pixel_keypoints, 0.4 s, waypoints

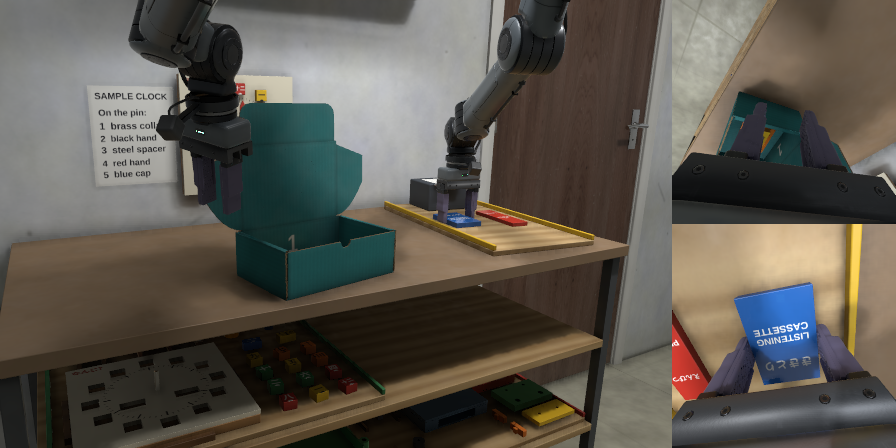R 299 -18 1346, -2 97 23, -93 7 -36, 69. L -170 -36 787, -4 89 46, -82 -29 49, 40. Base. Camera 314, 1 -97 -23

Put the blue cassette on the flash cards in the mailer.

R620374471628446478605450466 B500500500
